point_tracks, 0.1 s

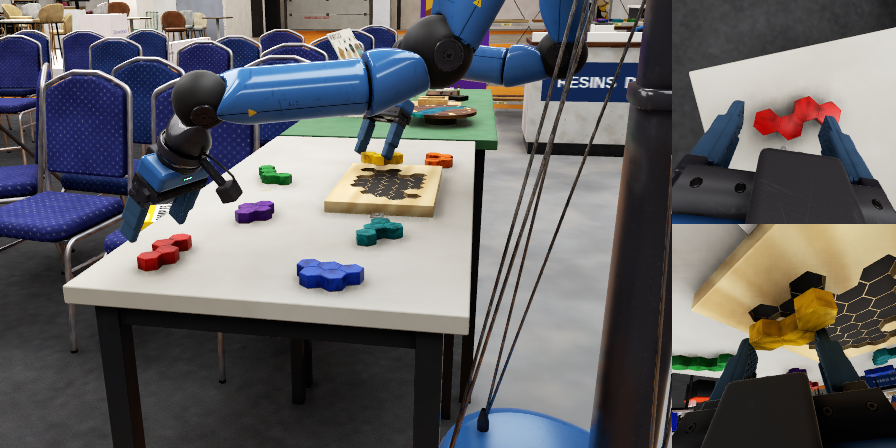R 81 -156 1468, -33 94 -11, 75 20 -63, 62. L -266 -4 1016, -42 70 58, 58 -29 76, 81. Base. Camera 379, -1 -95 -31
0: (391.3, 97.8, 1.481)
1: (358.1, 147.1, 1.494)
2: (388.4, 152.0, 1.442)
10: (177.5, 159.2, 0.946)
11: (179.8, 211.1, 1.054)
12: (126.2, 230.5, 0.977)
base: (0.000, 0.000, 0.000)

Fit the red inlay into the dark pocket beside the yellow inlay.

0: (391.4, 97.7, 1.481)
1: (359.9, 147.3, 1.491)
2: (386.6, 151.7, 1.445)
10: (177.9, 162.6, 0.946)
11: (182.0, 214.6, 1.055)
12: (126.1, 232.3, 0.980)
